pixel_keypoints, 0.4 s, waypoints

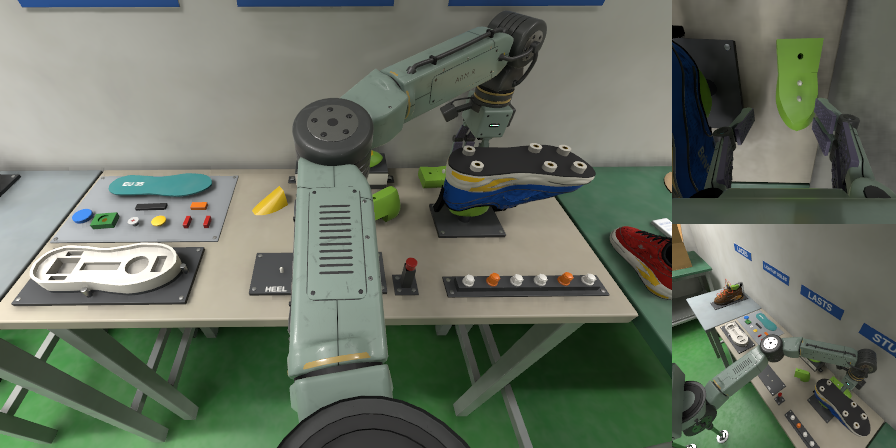R 280 -124 681, 0 68 73, -4 -73 68, 75. Base. Head 17 47. Camera 469, 0 -68 -73

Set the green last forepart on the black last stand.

R637347519625439536613395522 B500500500 E499500
